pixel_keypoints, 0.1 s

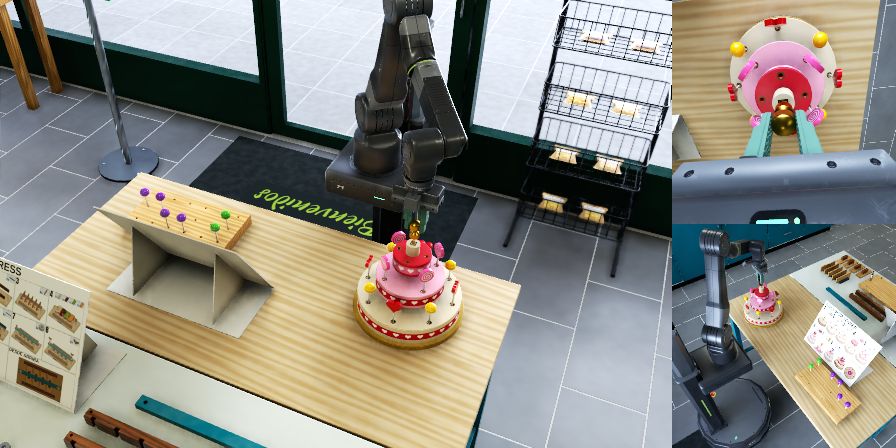R 189 3 1613, 2 76 66, 90 28 -34, 26. Base. Camera 1346, -1 -76 -65

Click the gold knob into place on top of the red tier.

R581441500574499497582502503 B500500500
